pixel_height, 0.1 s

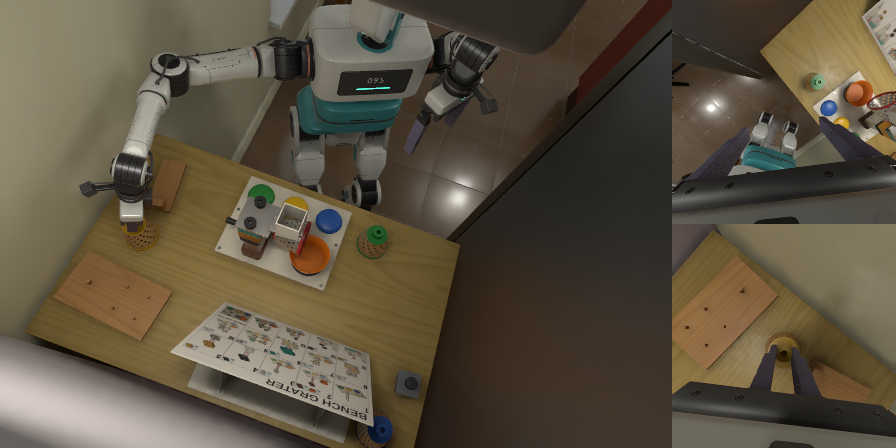R -391 1079 457, -25 97 -5, -19 0 98, 25. L 331 812 608, 0 100 0, -77 0 -64, 128. Base. Camera 1171, 12 91 40, 99 -13 0

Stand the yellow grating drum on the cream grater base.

R131221095500500500490 B500500500
